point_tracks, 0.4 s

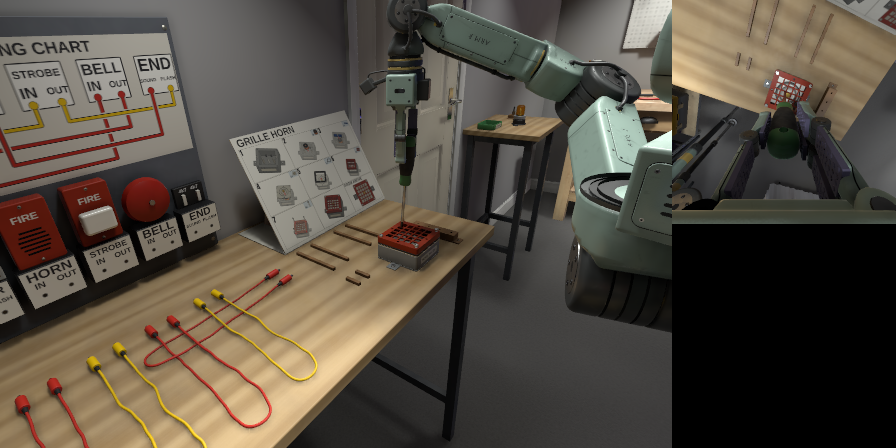R 135 -147 748, 6 90 43, 35 -43 83, 31. Base. Camera 449, -6 -90 -44
0: (403.4, 87.4, 0.696)
1: (399.4, 153.5, 0.727)
2: (404.4, 147.0, 0.769)
base: (0.000, 0.000, 0.000)

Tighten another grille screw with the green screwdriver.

0: (426.5, 85.7, 0.696)
1: (431.2, 150.6, 0.732)
2: (416.1, 146.8, 0.764)
